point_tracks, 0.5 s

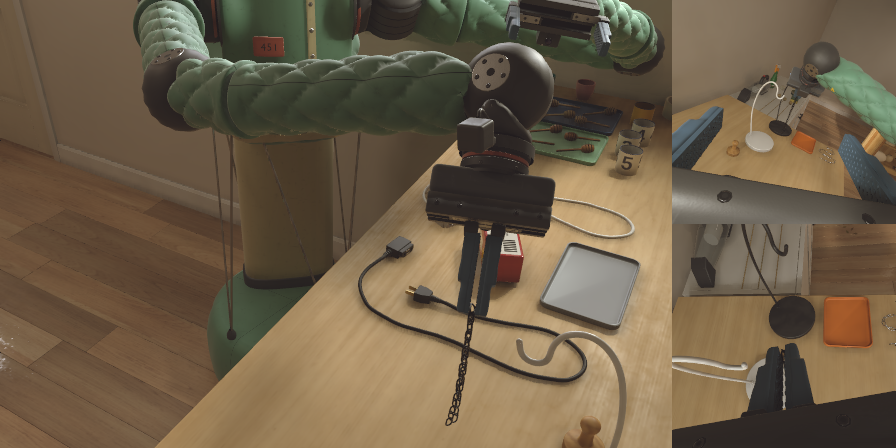R 126 72 607, -19 97 -16, -96 -15 22, 5. L 304 -254 902, -21 60 -77, -97 -22 10, 110. Camera 1520, 0 -83 -55
0: (491.8, 175.9, 0.627)
1: (486.1, 303.3, 0.605)
2: (459.0, 298.6, 0.610)
10: (553.8, 6.6, 0.994)
11: (510.1, 28.0, 0.908)
12: (605.9, 46.0, 0.895)

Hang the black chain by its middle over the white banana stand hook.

0: (525.5, 184.4, 0.618)
1: (523.1, 313.7, 0.593)
2: (500.0, 310.3, 0.597)
10: (553.8, 6.7, 0.994)
11: (510.1, 28.2, 0.908)
12: (605.9, 46.0, 0.895)
